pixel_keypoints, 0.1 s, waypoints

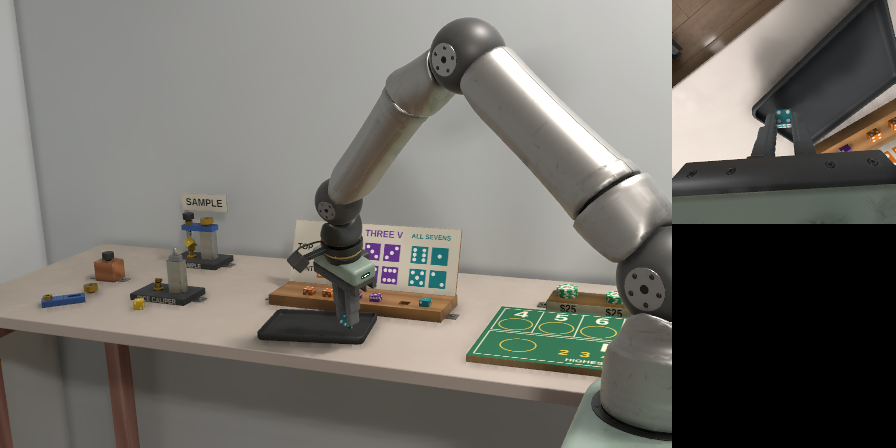R 20 155 1571, 7 86 50, -63 -36 69, 17. Base. Camera 1374, -5 -97 -24

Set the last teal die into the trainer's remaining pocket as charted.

R488565490513640504505634496 B501500500
